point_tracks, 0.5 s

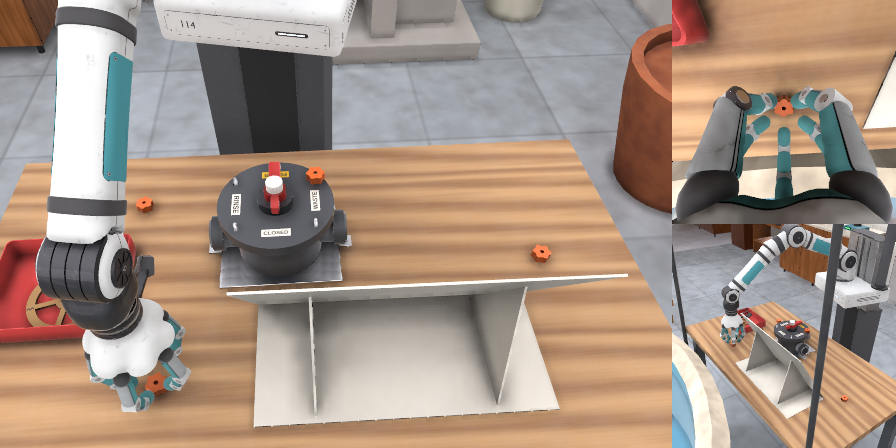R -250 204 720, 0 65 76, 57 62 -53, 38, tips 0 -27 147, 26 -8 147, 16 22 147, -16 22 147, -26 -8 147. Camera 724, 1 -65 -76
0: (123.7, 329.7, 0.629)
1: (142.0, 357.6, 0.735)
2: (158.7, 391.0, 0.704)
3: (0.000, -0.027, 0.147)
4: (0.026, -0.008, 0.147)
5: (0.016, 0.022, 0.147)
6: (-0.016, 0.022, 0.147)
7: (-0.026, -0.008, 0.147)

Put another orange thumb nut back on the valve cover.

0: (130.0, 339.6, 0.648)
1: (148.8, 369.4, 0.751)
2: (161.1, 394.0, 0.728)
3: (0.000, -0.021, 0.147)
4: (0.020, -0.006, 0.147)
5: (0.010, 0.014, 0.147)
6: (-0.011, 0.014, 0.147)
7: (-0.019, -0.006, 0.147)
